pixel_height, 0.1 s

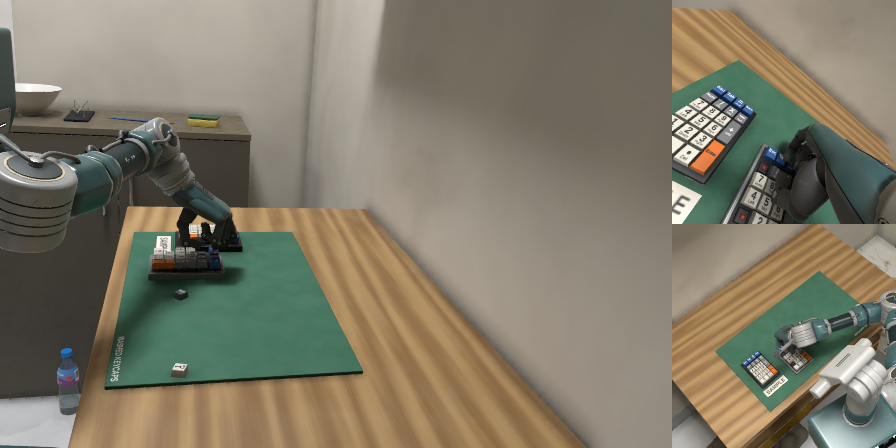R -203 422 1039, -6 100 0, 98 6 21, 8, tips 18 31 106, 18 63 108, 7 44 70, -10 42 61, -22 40 55. Base. Camera 463, 3 32 95, 100 -9 0

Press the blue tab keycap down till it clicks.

R203251041500500503499t500500500i500500500m500500504r500498504l501499504 B500500500
